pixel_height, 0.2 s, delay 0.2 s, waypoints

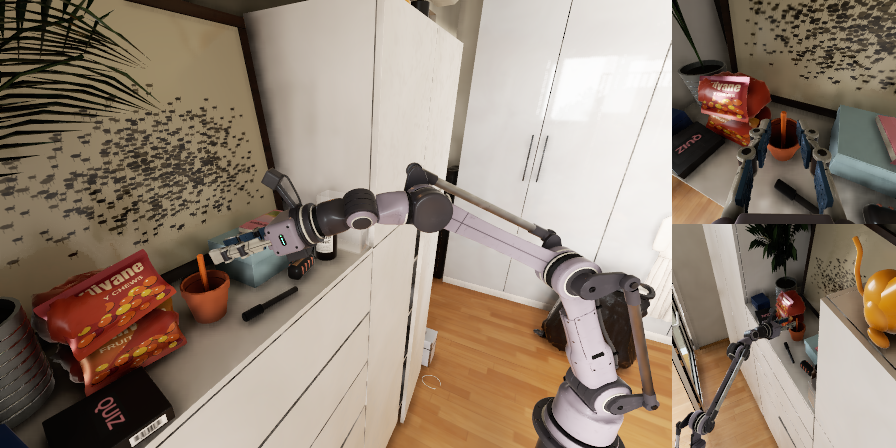R -184 232 467, -92 35 16, 17 0 99, 35. Camera 375, 0 37 93, 100 0 0

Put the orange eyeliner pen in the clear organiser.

R224248141500500501499
